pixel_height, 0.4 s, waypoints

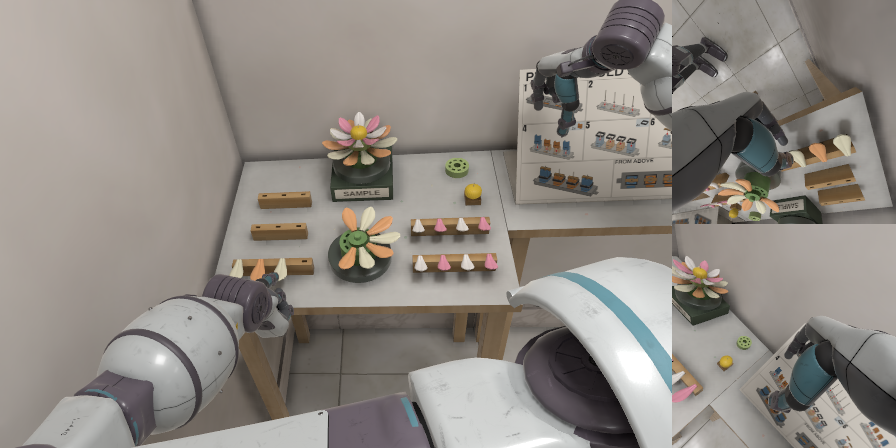R 357 678 901, 0 100 0, -25 0 97, 46, tips 22 12 153, 22 103 155, 8 54 93. L -218 867 660, 7 34 94, -18 -92 35, 5, tips 21 -40 153, 24 -76 154, 9 -54 92. Base. Camera 928, -8 72 69, 99 11 0

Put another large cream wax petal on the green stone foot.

R550113249500500500499t500500500i500500500m500500500 L278278050500498500500t500499500i500499500m500500500 B500500500
